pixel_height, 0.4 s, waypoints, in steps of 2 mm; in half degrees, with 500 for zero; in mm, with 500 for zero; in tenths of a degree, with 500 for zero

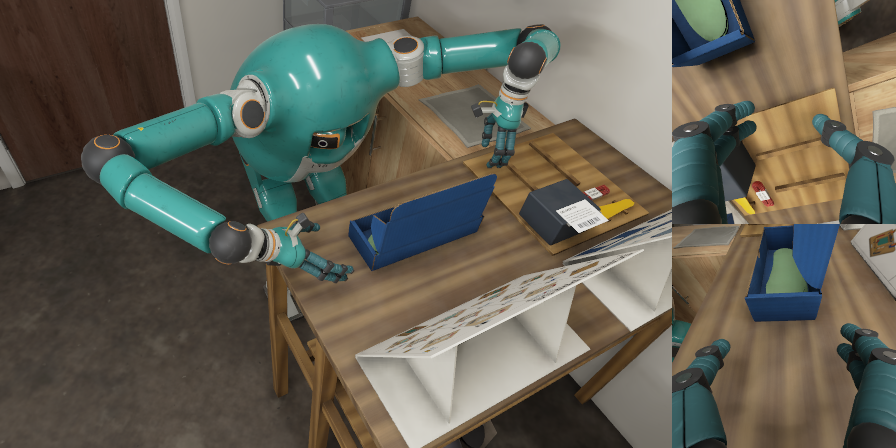R 38 800 645, 75 53 40, 47 0 -88, 116, tips 0 -67 146, 12 66 147, -12 66 147. L 416 743 915, -2 100 -3, -8 3 100, 60, tips 0 39 146, 12 -38 147, -12 -37 147. Base. Camera 1716, 5 74 67, 100 -7 0

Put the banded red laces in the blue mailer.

R327249458500500500499i500500500m500500500 L532142487502555499500t500499500i500500500m500500500 B500500500
